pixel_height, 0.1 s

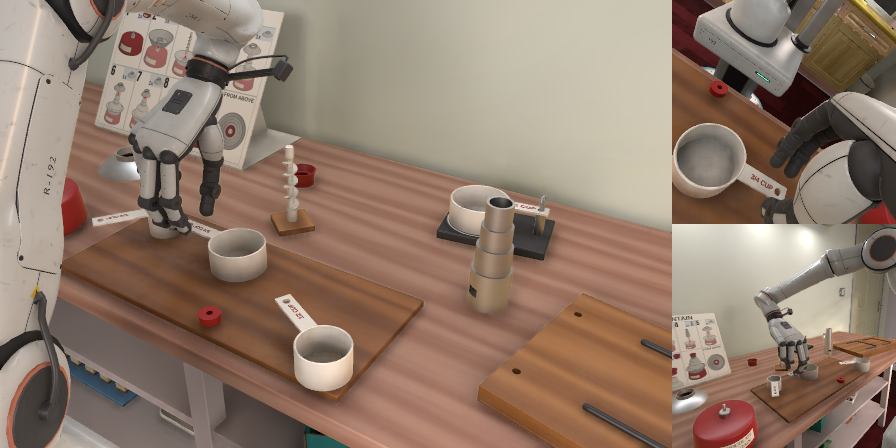R -218 475 859, 0 100 -1, -57 0 -82, 36, tips 21 38 177, 33 95 178, 9 94 178, -14 57 94, -31 55 84. Base. Camera 553, 0 50 87, 100 0 0

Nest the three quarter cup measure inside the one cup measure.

R191218068500500500501t500500500r500500500l500500499
